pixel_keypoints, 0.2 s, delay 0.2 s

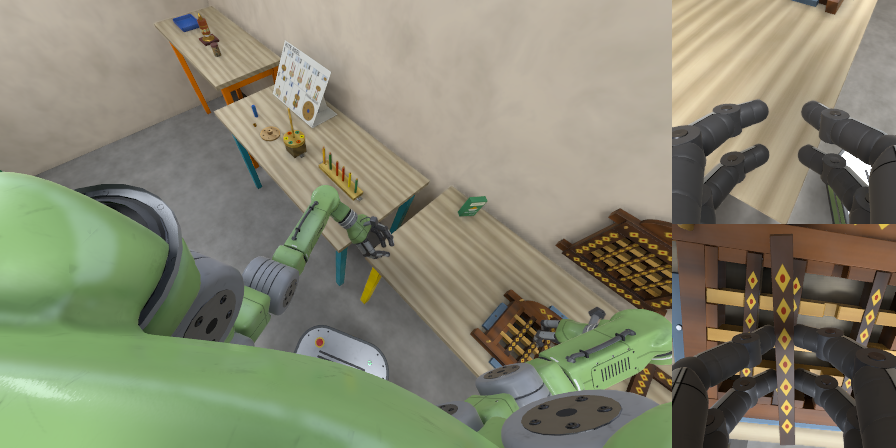R 590 327 679, 3 47 88, 75 57 -33, 6, tips 18 -10 146, 18 12 146, -18 12 146, -18 -10 146. L 158 80 795, 74 59 32, -43 79 -44, 23, tips 18 20 147, 18 -19 146, -18 -19 146, -18 19 147. Base. Camera 836, 0 -49 -87

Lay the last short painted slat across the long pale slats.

R754700507713695504720703506t500528483i500458470m500460472r500540472 L521503500546541503549529497t500499500i500501500m500501500r500500500 B500500500
